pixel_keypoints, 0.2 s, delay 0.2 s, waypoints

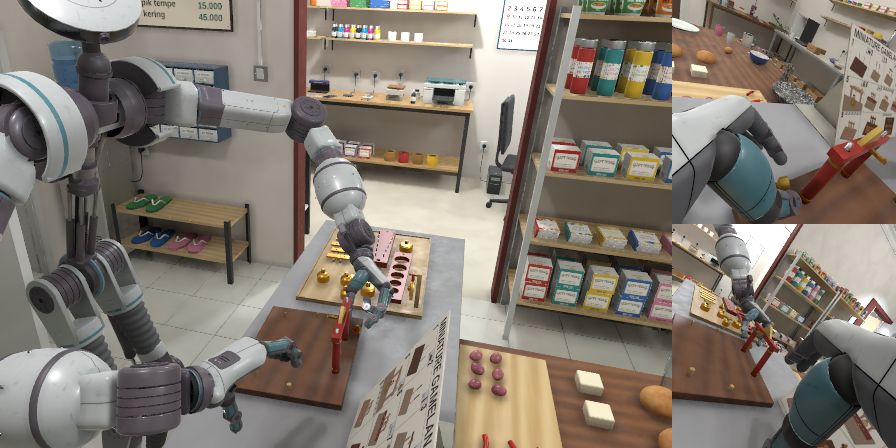R -130 292 866, 30 66 69, 60 -69 41, 119, tips 21 -14 152, 30 130 154, 6 130 154. L 58 230 1210, -43 80 -42, -87 -23 44, 22, tips 21 -28 153, 23 -88 155, 9 -54 93. Base. Camera 1620, 4 -91 -41

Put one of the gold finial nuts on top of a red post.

R396696500t500500500i500500500m500500500 L541581498513637498531647495t500499500i500500500m500500500 B500500500
